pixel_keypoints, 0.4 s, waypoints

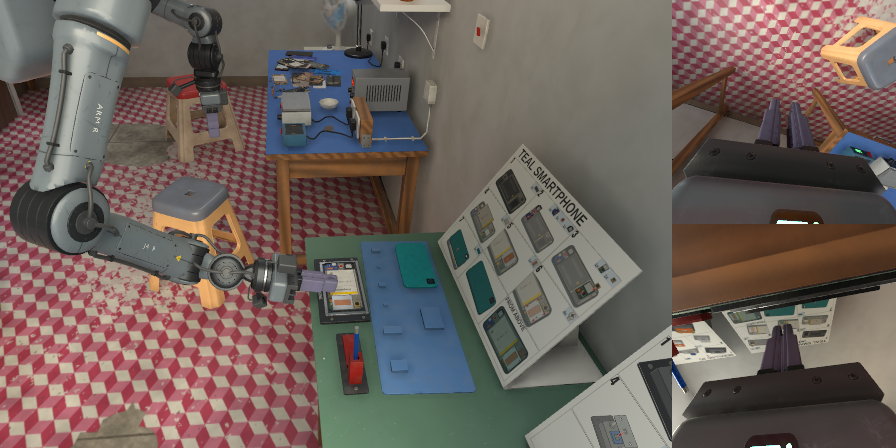R -11 120 987, 96 14 22, -10 -58 81, 2. L -342 -260 1360, -3 82 57, -31 -55 77, 15. Base. Camera 721, 3 -82 -58

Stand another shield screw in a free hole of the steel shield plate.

R436585509494601507493587512 L373298500 B500500500
